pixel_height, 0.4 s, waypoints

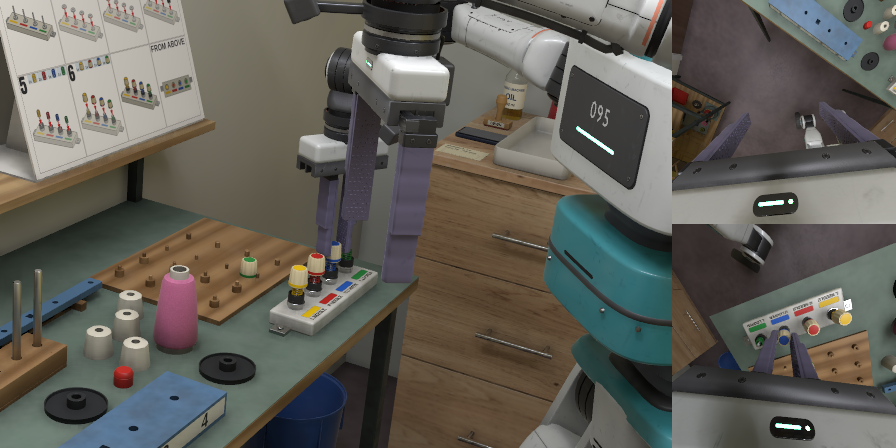R 63 613 1520, 0 100 0, -81 0 -59, 24. L 73 354 908, 0 100 0, -23 0 97, 128. Camera 696, 4 36 93, 99 -11 0

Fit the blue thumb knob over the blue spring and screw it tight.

R332244082501590500476 L374235342
